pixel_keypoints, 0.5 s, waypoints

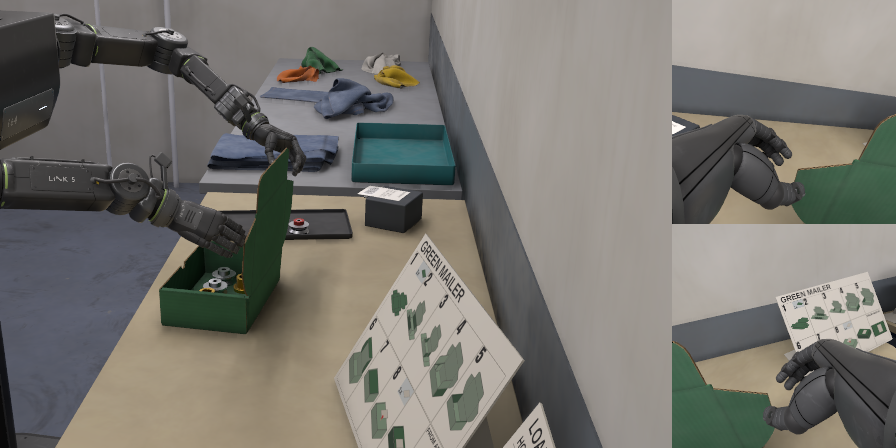R -184 18 1499, 41 37 83, 84 21 -50, 29, tips 13 19 104, 18 60 105, 3 60 105, -11 60 102, -23 63 92. L -108 -123 1871, 13 87 -47, -98 5 -18, 29, tips 13 -19 105, 18 -60 106, 3 -60 105, -10 -60 102, -23 -63 92. Base. Camera 787, 2 -93 -36

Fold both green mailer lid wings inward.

R377488534399521533423531531t500500501i500500500m500500500r500500500l500500500 L447375482440446481466443482t500500500i500500500m500500500l500500500 B500500500
